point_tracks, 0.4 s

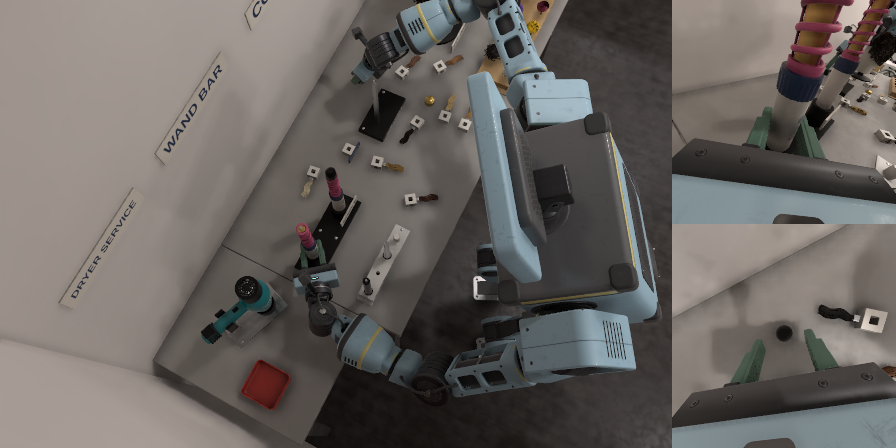R 76 -440 1897, -22 6 97, 64 -74 19, 56. L -65 60 1710, -15 -83 53, 98 -20 -4, 33. Base. Camera 1719, -9 -31 -95
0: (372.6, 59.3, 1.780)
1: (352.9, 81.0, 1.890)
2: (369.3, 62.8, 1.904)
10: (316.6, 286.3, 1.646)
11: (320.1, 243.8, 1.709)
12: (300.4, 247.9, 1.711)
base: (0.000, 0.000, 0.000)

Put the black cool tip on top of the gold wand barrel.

0: (369.6, 63.0, 1.813)
1: (350.4, 84.1, 1.923)
2: (366.6, 66.2, 1.937)
10: (316.5, 286.3, 1.645)
11: (318.4, 244.2, 1.709)
12: (302.3, 247.5, 1.710)
